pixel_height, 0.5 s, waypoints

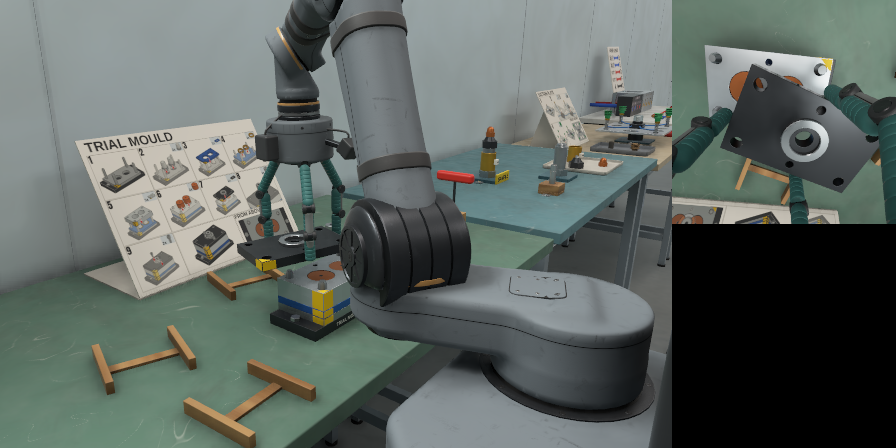R -51 292 832, 3 100 0, 17 0 -99, 113. Base. Camera 411, 0 30 95, 100 1 0

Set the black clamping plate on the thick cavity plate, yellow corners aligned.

R333244108499464503491 B500500500
